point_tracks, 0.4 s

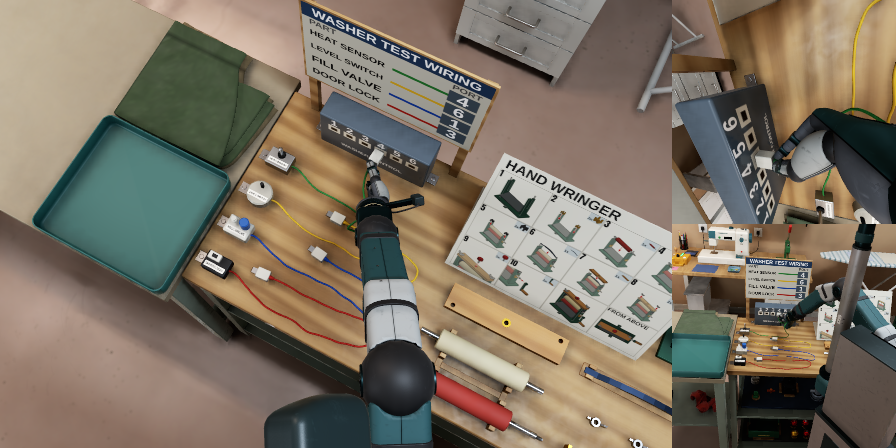R 76 -114 1351, -12 -89 45, 12 44 89, 0, tips 11 38 124, 16 53 126, 7 43 64. Base. Camera 1337, 0 -31 -95
0: (380.7, 219.1, 1.297)
1: (371.6, 164.9, 1.342)
2: (372.4, 169.9, 1.360)
3: (0.011, 0.038, 0.124)
4: (0.016, 0.053, 0.126)
5: (0.007, 0.043, 0.064)
base: (0.000, 0.000, 0.000)

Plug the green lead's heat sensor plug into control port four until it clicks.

0: (382.2, 213.7, 1.299)
1: (373.2, 159.5, 1.343)
2: (373.9, 164.5, 1.361)
3: (0.017, 0.051, 0.119)
4: (0.019, 0.037, 0.120)
5: (0.007, 0.044, 0.063)
